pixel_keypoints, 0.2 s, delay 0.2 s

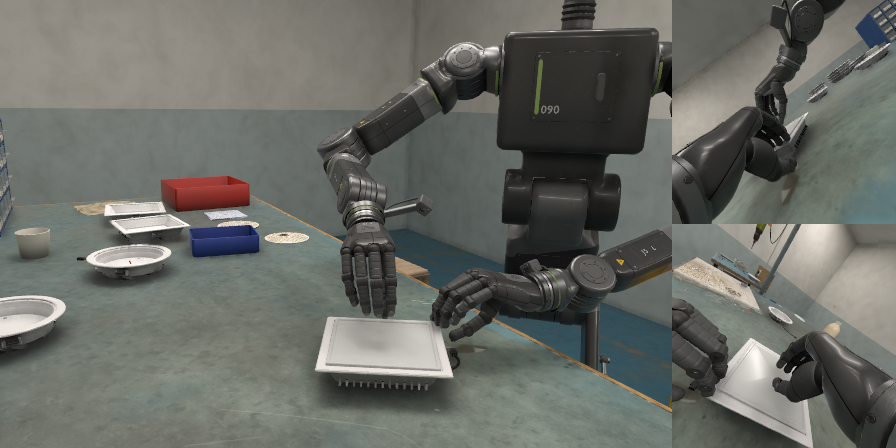R 70 118 758, 8 97 -25, -4 -24 -97, 15, tips 15 31 124, 21 61 125, 4 61 125, -12 61 121, -28 62 109. L 171 152 814, -72 69 2, 67 69 28, 27, tips 15 -26 124, 21 -67 125, 4 -68 125, -12 -68 122, -28 -70 109. Camera 363, 1 -97 -22

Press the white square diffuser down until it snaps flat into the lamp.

R550513446547642458547644469t500506500i500495500m500495500r500496500l500497500 L667567500618662499602636501t500500500i501500499m500503499l500500500
